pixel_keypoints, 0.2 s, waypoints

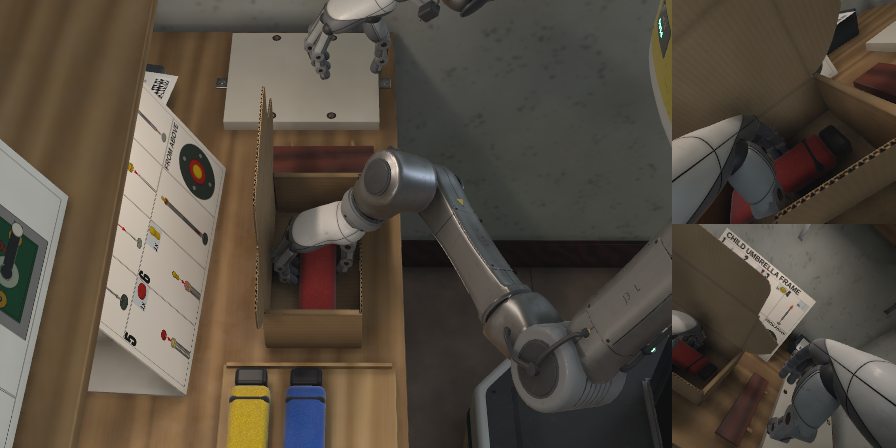R 22 -233 1569, 1 63 78, -100 0 1, 58, tips 13 14 134, 25 88 135, 6 88 135, -11 89 131. L -27 60 1567, 0 63 77, 100 0 0, 55, tips 13 -15 134, 25 -86 135, 6 -86 135, -11 -87 131. Base. Camera 1993, -1 -63 -77

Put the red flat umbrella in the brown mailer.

R514169500541265500485265500t500500500i500500500m500500500 L479481500508559500454559500t499503500i500497500m500497500r500498500 B500500500
